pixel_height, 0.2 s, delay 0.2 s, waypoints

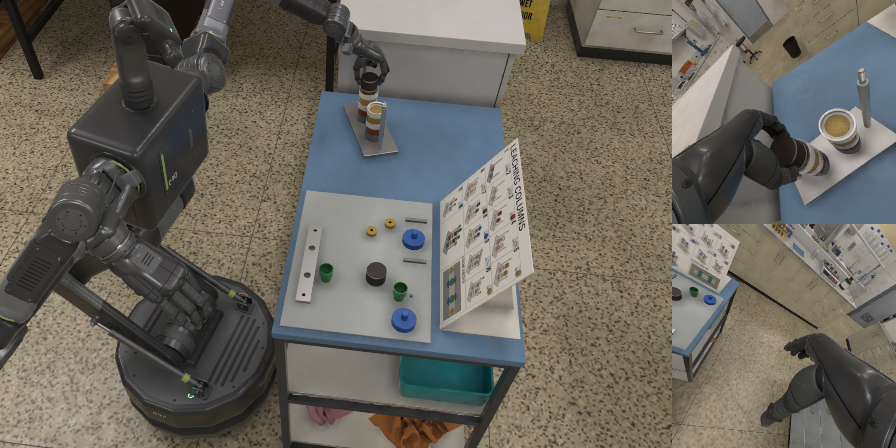R -239 856 563, 0 100 0, 95 0 -32, 96, tips 15 -12 123, 21 106 124, 4 106 125, -13 107 122, -28 104 102. L 140 1124 1539, 1 100 0, -99 1 -12, 43, tips 15 -17 124, 24 -75 125, 6 -75 125, -10 -43 56, -22 -41 51. Base. Camera 1283, 3 76 65, 100 -3 0

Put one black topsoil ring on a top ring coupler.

R171300427500500500500 L369080156500500500485t501486497i499507499m500507498r500501500l501500501 B499500500
